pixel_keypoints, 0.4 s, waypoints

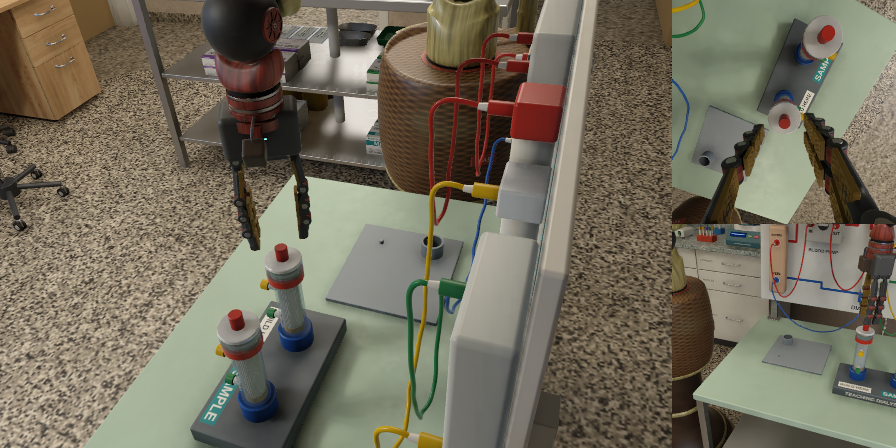R -79 3 771, 7 78 63, -99 12 -3, 53. Base. Camera 734, -8 -78 -62

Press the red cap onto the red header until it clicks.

R439308490488425491415437490 B500500500
